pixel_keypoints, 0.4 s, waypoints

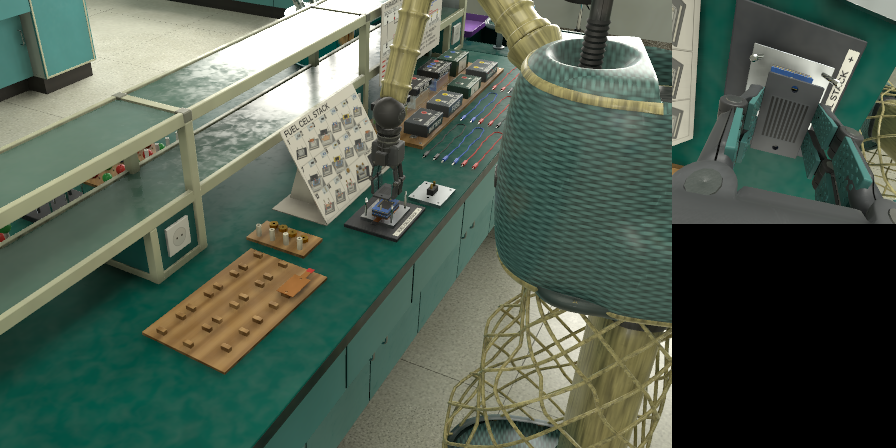R 145 -103 2036, 1 85 53, 87 26 -43, 49. Base. Camera 1934, 0 -85 -53

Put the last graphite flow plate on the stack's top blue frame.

R551390501540443500559450502 B500500500
